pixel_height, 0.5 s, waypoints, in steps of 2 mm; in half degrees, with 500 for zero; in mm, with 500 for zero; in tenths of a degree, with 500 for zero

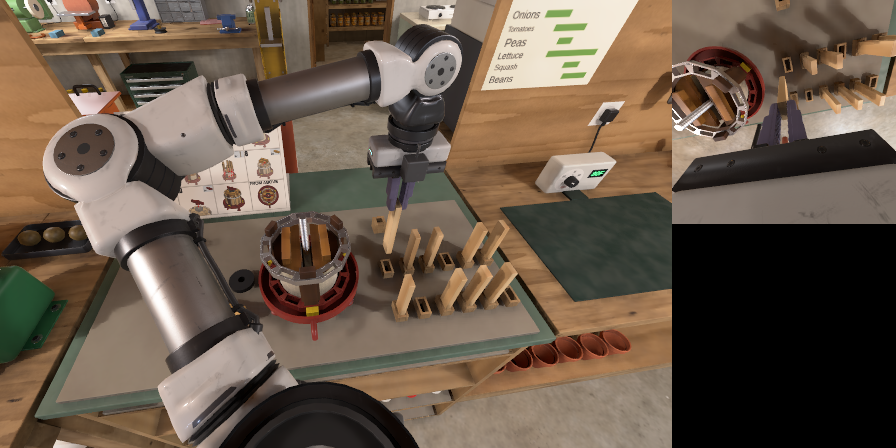R 108 330 374, 1 100 0, 99 -1 14, 11. Base. Camera 1468, 0 72 69, 100 0 0

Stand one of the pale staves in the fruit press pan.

R332191607499500501489 B500500500
